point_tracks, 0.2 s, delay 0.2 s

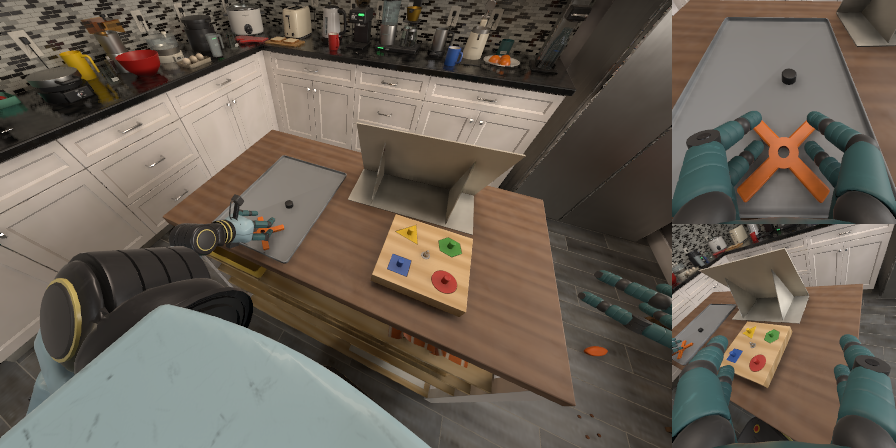R 432 105 327, -12 -38 92, 96 20 21, 112, tips 19 -66 131, 19 66 131, -19 66 131, -19 -66 131. L -225 -4 677, 33 -16 93, 91 33 -27, 46, tips 19 31 131, 19 -31 131, -19 -31 131, -19 31 131. Base. Head 35 51. Camera 1433, 0 -63 -78
0: (796.0, 378.1, 0.217)
1: (598.9, 288.5, 0.313)
2: (660.2, 300.3, 0.341)
3: (0.019, -0.066, 0.131)
4: (0.019, 0.066, 0.131)
5: (-0.019, 0.066, 0.131)
6: (-0.019, -0.066, 0.131)
10: (230.1, 229.1, 0.566)
11: (269.5, 225.2, 0.669)
12: (251.8, 218.1, 0.686)
13: (0.019, 0.031, 0.131)
14: (0.019, -0.031, 0.131)
15: (-0.019, -0.031, 0.131)
16: (-0.019, 0.031, 0.131)
base: (0.000, 0.000, 0.000)
head: (0.612, 0.890)

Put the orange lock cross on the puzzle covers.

10: (232.5, 233.5, 0.580)
11: (270.9, 229.0, 0.682)
12: (253.4, 221.9, 0.700)
